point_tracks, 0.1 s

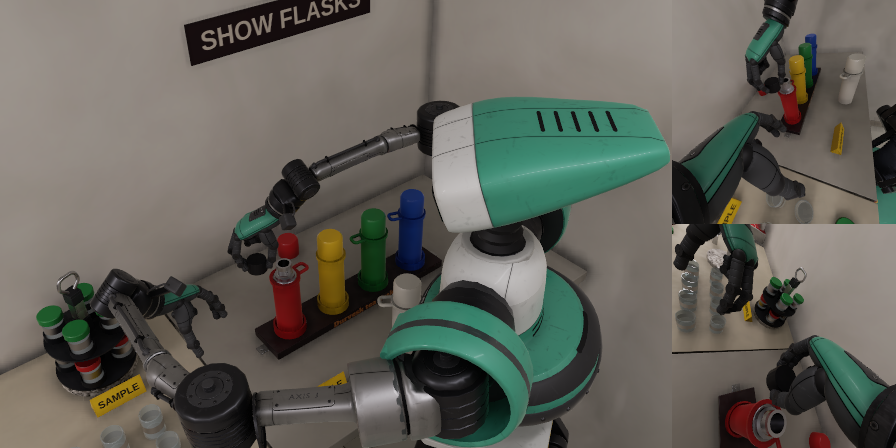R -166 81 1361, 3 80 60, -100 1 4, 34, tips 15 22 124, 24 69 125, 7 71 125, -10 41 57, -22 41 51. L -238 200 1217, 43 78 46, -23 58 -78, 84, tips 15 3 124, 24 -96 125, 7 -96 125, -10 -40 66, -22 -39 60. Base. Camera 1116, -3 -80 -60
0: (249.1, 215.4, 1.290)
1: (268.3, 261.8, 1.360)
2: (242.7, 262.1, 1.362)
3: (0.015, 0.022, 0.124)
4: (0.024, 0.069, 0.125)
5: (0.007, 0.071, 0.125)
6: (-0.010, 0.041, 0.057)
7: (-0.022, 0.041, 0.051)
10: (172.9, 282.6, 1.162)
11: (196.5, 350.6, 1.176)
12: (218.0, 310.7, 1.258)
13: (0.015, 0.003, 0.124)
14: (0.024, -0.096, 0.125)
15: (0.007, -0.096, 0.125)
16: (-0.010, -0.040, 0.066)
17: (-0.022, -0.039, 0.060)
base: (0.000, 0.000, 0.000)

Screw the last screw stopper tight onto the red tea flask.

0: (259.9, 204.6, 1.289)
1: (275.3, 250.5, 1.362)
2: (256.6, 252.7, 1.359)
3: (0.017, 0.048, 0.116)
4: (0.022, 0.056, 0.122)
5: (0.006, 0.058, 0.121)
6: (-0.010, 0.043, 0.056)
7: (-0.021, 0.041, 0.051)
10: (178.2, 279.9, 1.188)
11: (210.7, 342.5, 1.204)
12: (223.8, 303.1, 1.287)
17: (-0.021, -0.039, 0.060)
base: (0.000, 0.000, 0.001)
